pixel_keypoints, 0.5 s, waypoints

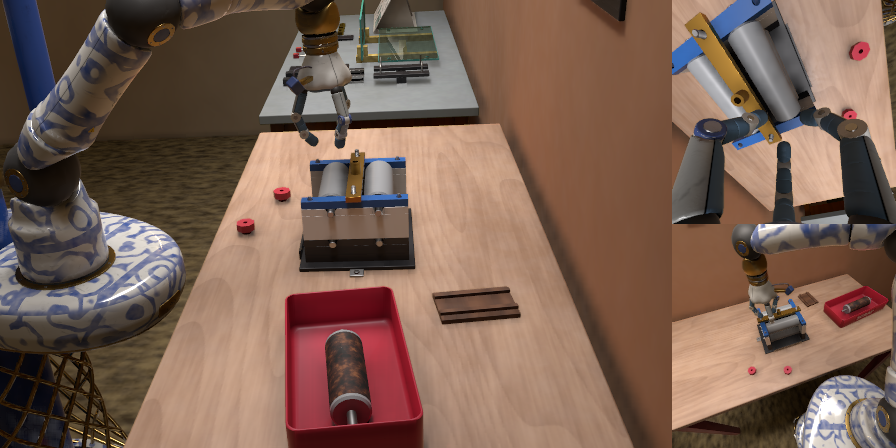R -9 -153 1319, 10 90 42, -49 -32 81, 43, tips 0 -30 146, 26 14 146, -25 14 147. Base. Camera 627, -6 -89 -44

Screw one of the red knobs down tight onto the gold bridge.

R443283591464378597435371582t500500500i500500500m500500500
